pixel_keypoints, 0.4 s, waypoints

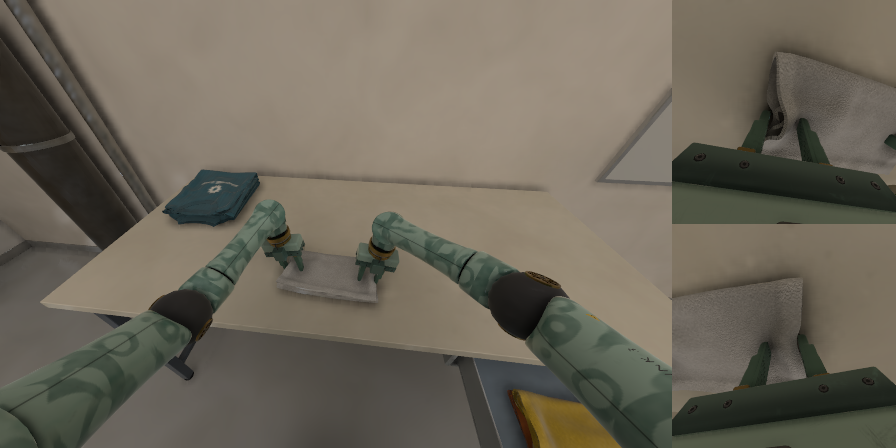R 97 164 682, -16 75 65, 98 20 1, 39. L -135 137 713, 19 77 61, 97 -7 -21, 39. Base. Head 7 40. Camera 1401, 0 -77 -64

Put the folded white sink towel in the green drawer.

R541541505521577503537582504 L444523504466563504450564502 B500500500 E501500
